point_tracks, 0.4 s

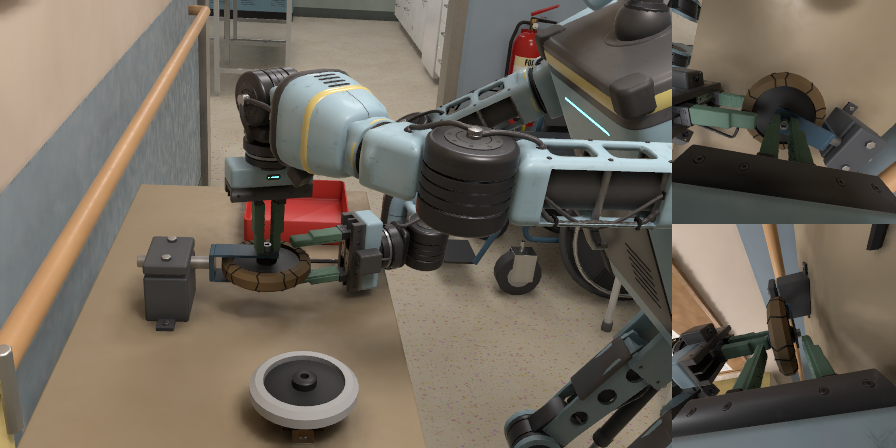R -54 51 1074, -92 12 -37, -6 90 43, 50. L -96 25 1041, -6 91 42, -94 8 -32, 12. Base. Camera 580, 6 -90 -43
0: (372.5, 247.9, 1.119)
1: (298.3, 237.1, 1.059)
2: (296.4, 279.5, 1.090)
10: (268.3, 160.0, 0.990)
11: (254.8, 242.0, 1.035)
12: (277.2, 240.0, 1.046)
base: (0.000, 0.000, 0.000)

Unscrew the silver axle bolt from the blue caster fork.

0: (372.5, 248.0, 1.119)
1: (298.3, 237.2, 1.059)
2: (296.4, 279.6, 1.090)
10: (267.9, 160.2, 0.990)
11: (263.1, 244.0, 1.032)
12: (268.9, 238.1, 1.049)
